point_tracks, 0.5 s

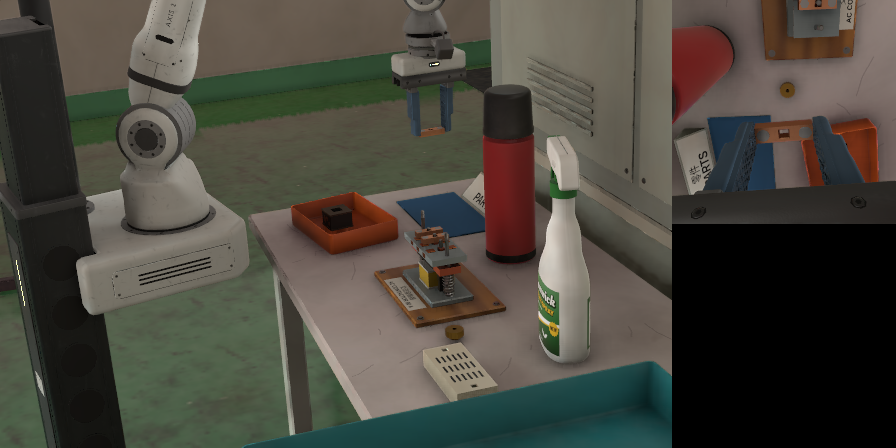R 155 -161 1829, 7 93 36, -95 17 -26, 42. Camera 1553, -8 -93 -36
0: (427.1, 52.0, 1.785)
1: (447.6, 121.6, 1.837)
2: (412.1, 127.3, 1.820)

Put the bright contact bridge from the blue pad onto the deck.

0: (432.3, 92.7, 1.687)
1: (451.8, 165.7, 1.736)
2: (418.6, 170.9, 1.723)
